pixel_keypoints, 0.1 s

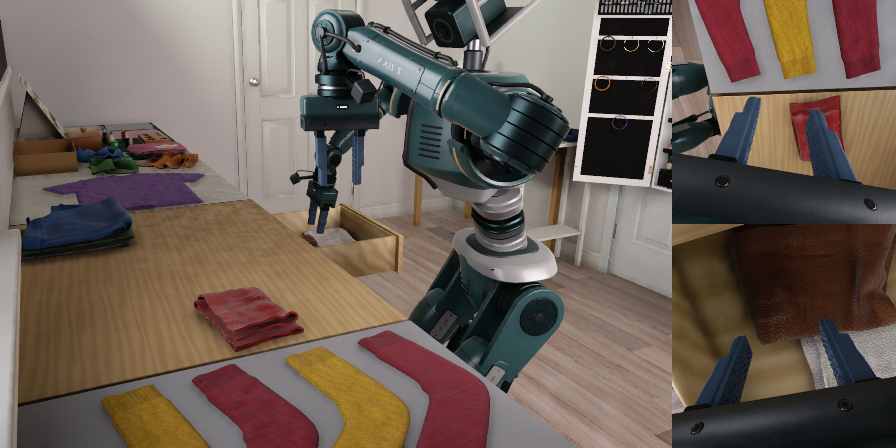R -59 3 1798, -18 93 32, -40 -37 84, 60. L 6 -72 927, 1 96 28, -98 6 -16, 41. Base. Camera 1337, 1 -95 -30

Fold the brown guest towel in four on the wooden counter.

R484449497483516495472499500 L502308500 B500500500
